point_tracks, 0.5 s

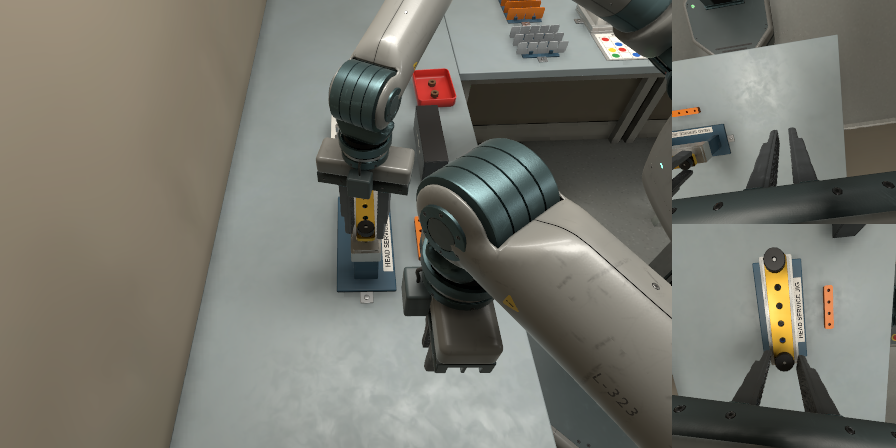R 48 4 733, 5 60 79, 97 17 -19, 41. L 111 143 500, 5 60 80, -1 80 -60, 16. Base. Camera 729, -5 -61 -79
0: (364.2, 175.4, 0.637)
1: (346.5, 222.6, 0.739)
2: (382.6, 228.8, 0.727)
10: (450.8, 300.8, 0.405)
11: (436.1, 365.9, 0.489)
12: (432.3, 335.1, 0.511)
base: (0.000, 0.000, 0.000)

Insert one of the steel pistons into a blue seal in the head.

0: (360.0, 135.9, 0.616)
1: (342.4, 197.1, 0.708)
2: (378.9, 188.7, 0.714)
10: (450.7, 301.0, 0.404)
11: (436.1, 366.0, 0.489)
12: (432.3, 335.2, 0.511)
